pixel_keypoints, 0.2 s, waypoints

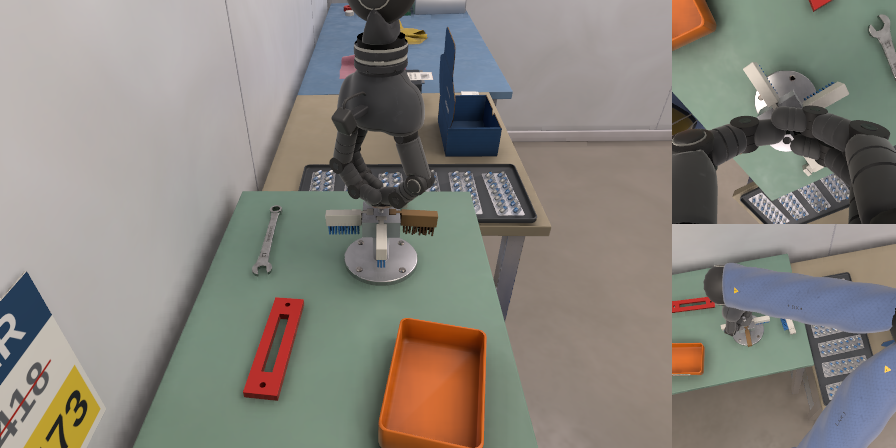R 59 -34 649, 5 81 59, -77 -35 54, 0, tips 0 -10 159, 15 -2 157, -15 17 163. Base. Camera 1360, -5 -80 -59

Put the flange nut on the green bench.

R542335498548464499536456499t500512493i500497498m500479489 B500500500
